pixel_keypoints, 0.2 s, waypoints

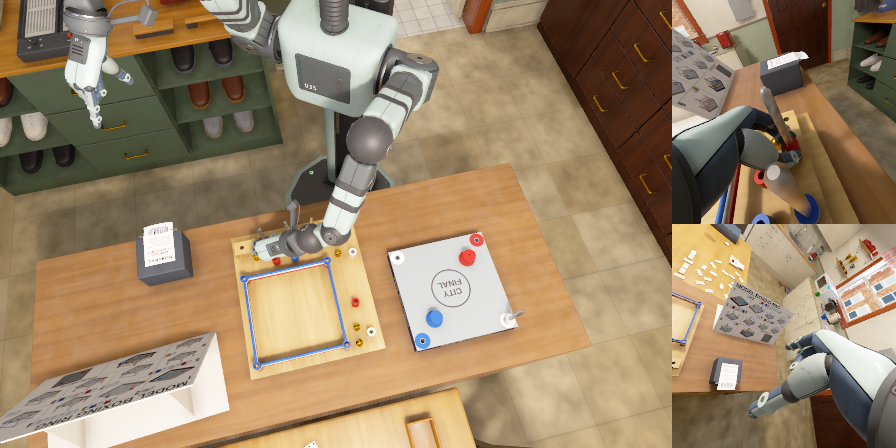R -384 -211 756, 1 40 92, -38 85 -37, 61, tips 13 -11 103, 13 89 104, 5 36 63, -8 34 55. L -188 47 1168, -23 -9 97, 90 -41 17, 14, tips 12 -25 104, 20 -51 105, 6 -52 105, -8 -34 51. Base. Camera 1137, -1 -40 -92

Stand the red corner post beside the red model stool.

R239236500291289501263344499t500500500i500500500m500501501r500500500 L431530486431519487424524489t502485496i499508497m499505498r500500498 B500500500
